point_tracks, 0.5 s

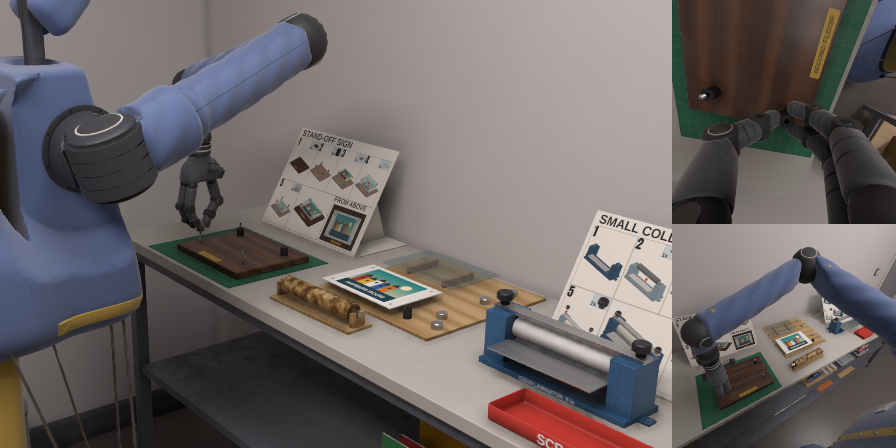R -352 -8 2398, -1 96 29, -68 20 -70, 7, tips 0 -16 176, 15 13 178, -15 15 178. Camera 766, 1 -96 -29
0: (199.0, 175.1, 2.364)
1: (204.4, 218.8, 2.408)
2: (196.1, 220.9, 2.389)
3: (0.000, -0.016, 0.176)
4: (0.015, 0.013, 0.178)
5: (-0.015, 0.015, 0.178)

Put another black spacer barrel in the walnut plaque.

0: (199.0, 180.1, 2.367)
1: (203.3, 223.9, 2.409)
2: (197.3, 225.4, 2.395)
3: (0.000, -0.011, 0.174)
4: (0.015, 0.009, 0.177)
5: (-0.015, 0.011, 0.177)
